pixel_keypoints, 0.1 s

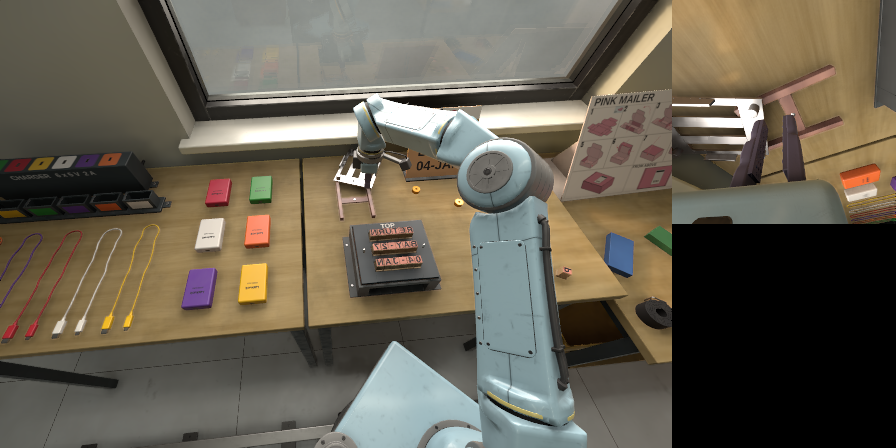R 88 -115 765, 1 64 77, -9 76 -64, 19. Base. Camera 629, 0 -57 -82

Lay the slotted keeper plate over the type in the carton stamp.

R536379511534427509530439514 B500500500
